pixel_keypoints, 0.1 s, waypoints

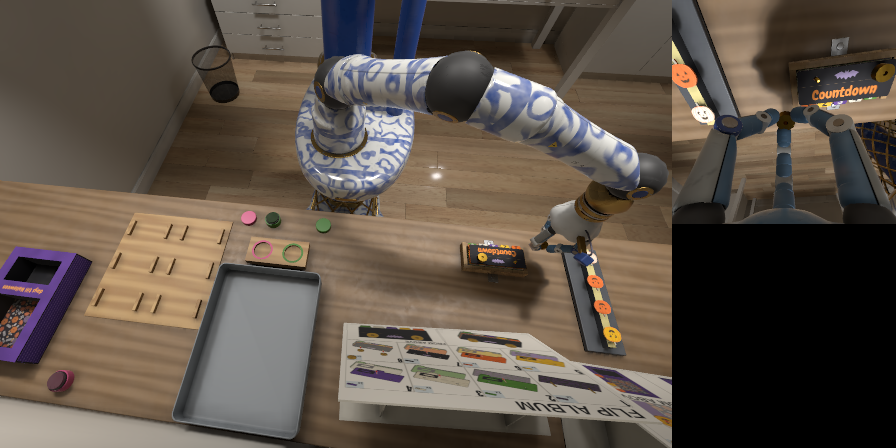R 485 46 713, 2 49 87, -71 -60 35, 16, tips 0 -15 146, 16 8 146, -13 8 146. Base. Camera 746, -2 -48 -88

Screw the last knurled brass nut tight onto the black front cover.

R719505489692545496682539487t500508496i487493493m512494493 B500500500
